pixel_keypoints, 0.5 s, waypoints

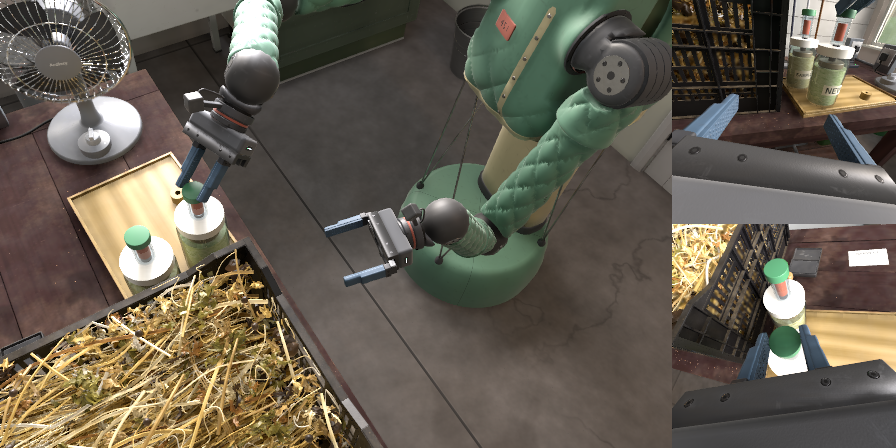R -239 -60 937, -50 85 16, -80 -52 30, 38. L 8 56 1025, -95 29 -11, -30 -71 64, 110. Base. Camera 1771, 6 -56 -82

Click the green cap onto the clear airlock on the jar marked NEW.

R391361511369465514349444510 L563516501493506501514585500 B499500500
